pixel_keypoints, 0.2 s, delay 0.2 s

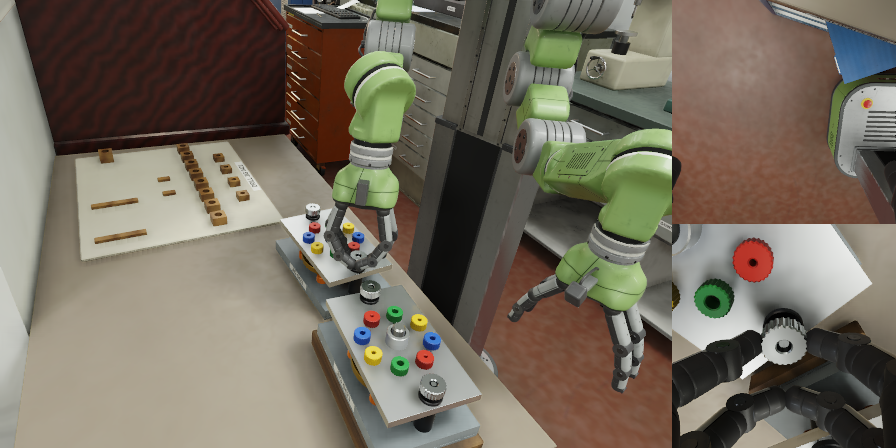R 32 53 707, -11 93 36, 97 17 -15, 22, tips 18 -19 146, 18 19 146, -18 7 142, -18 -6 142. L 319 157 630, -7 84 54, -64 -45 63, 126, tips 18 74 147, 18 -74 147, -18 -74 147, -18 74 147. Base. Camera 520, 7 -84 -53

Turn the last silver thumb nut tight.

R533440496508536521516552501t500505499i499490498m500504502r500496502 L765567500 B500500500
